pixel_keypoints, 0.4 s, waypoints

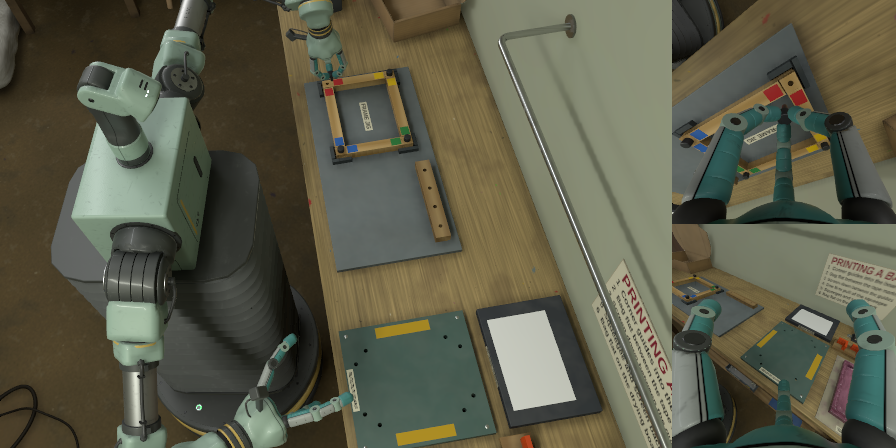R -34 267 1081, 75 -43 49, 54 84 -9, 142, tips 0 -82 147, 71 41 147, -71 41 147. L -15 -404 1704, 14 47 87, -16 -86 49, 10, tips 0 14 146, 11 -6 146, -11 -7 146. Base. Camera 1347, -6 -51 -86

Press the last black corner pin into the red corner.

R421797500 L485218514487260514490276511t500477486i470517476m531518474 B500500500
